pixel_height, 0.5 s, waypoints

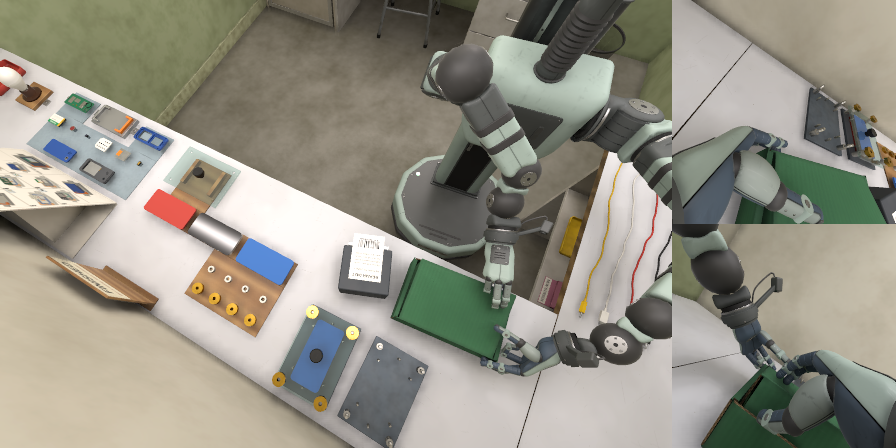R 316 708 83, 12 82 -56, -37 -48 -79, 43, tips 12 12 104, 20 66 105, 5 69 106, -8 34 55. L 287 717 -26, -88 25 40, 16 -64 75, 78, tips 13 7 104, 20 -82 106, 4 -84 105, -9 -34 55. Base. Camera 809, -6 94 34, 100 6 0

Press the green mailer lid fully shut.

R500289103518500492514t500493500i500507500m500508499r500500501 L491346092500500500499t500500501i500497499m501502500r500500500 B500500500
